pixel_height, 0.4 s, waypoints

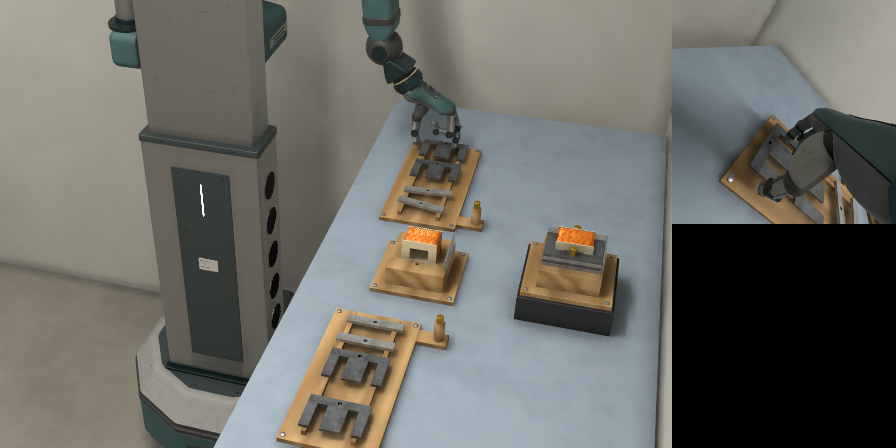R 209 1042 1813, 0 100 -5, 96 -1 -28, 44, tips 15 6 125, 15 87 126, 6 44 74. Base. Camera 1082, 0 57 82, 100 0 0

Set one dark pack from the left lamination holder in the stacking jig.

R434145027500500500498t500503500i500502500m500500500 B500500500
